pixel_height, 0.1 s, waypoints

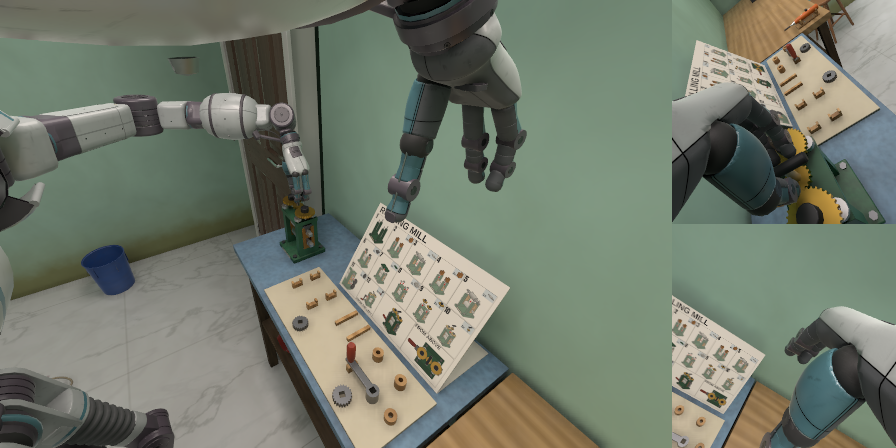R 121 154 302, 0 100 0, 83 0 55, 119, tips 21 -14 152, 30 130 154, 6 130 155. L -137 485 911, -1 100 2, -51 -3 86, 26, tips 21 -35 153, 34 -81 155, 9 -82 155. Camera 721, -1 56 83, 100 1 0

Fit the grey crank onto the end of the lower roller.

R445187566500500500500t500500500i500500500m500500500 L296191243499499499501t500500500i500500500m500499500
